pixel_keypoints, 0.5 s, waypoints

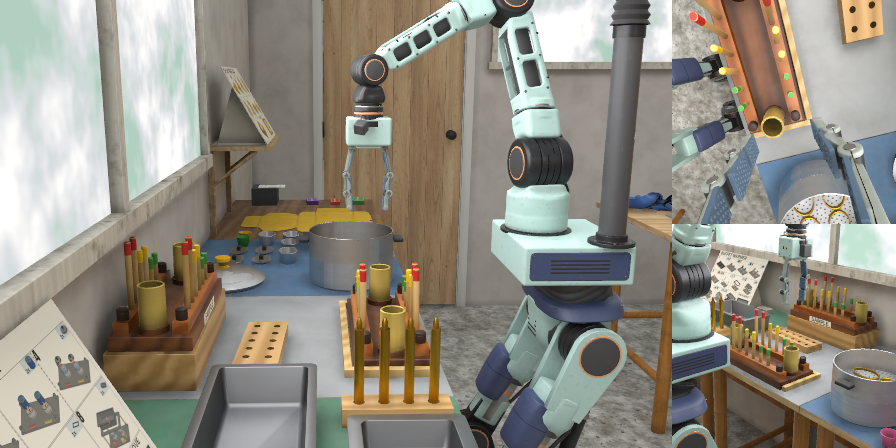R 69 -52 1498, 0 98 21, -100 0 -3, 65. Base. Camera 541, 0 -98 -21

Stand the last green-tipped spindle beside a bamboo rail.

R537366506561447506512448506 B500500500
